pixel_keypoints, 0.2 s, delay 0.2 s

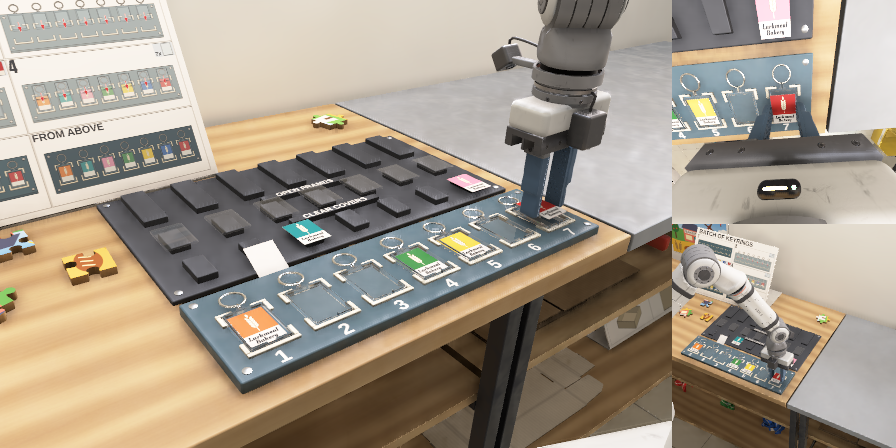R 237 -28 688, -1 88 48, 81 -27 51, 34. Camera 317, 2 -88 -47

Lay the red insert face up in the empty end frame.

R723316503691476505717459501
